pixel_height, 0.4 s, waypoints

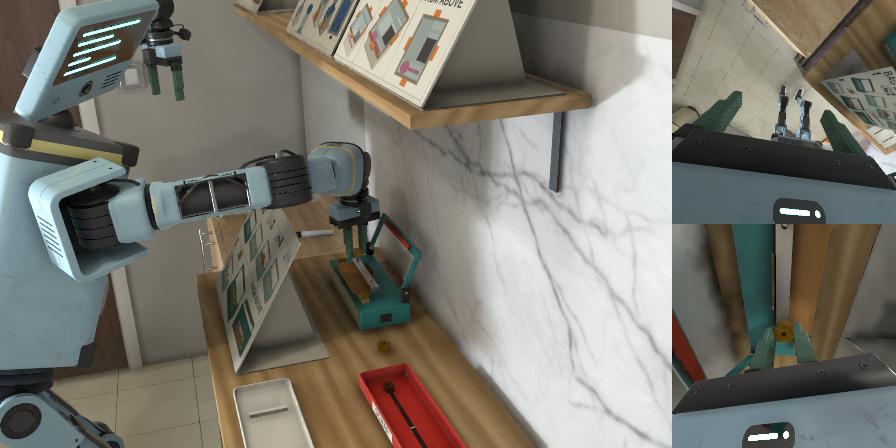R 11 692 1531, 0 100 0, -87 0 -50, 25. L -443 344 1774, 0 100 0, 67 0 -75, 110. Base. Camera 799, -2 38 93, 100 5 0

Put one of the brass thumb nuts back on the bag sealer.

R356252097500500500476 L167092455 B500500500
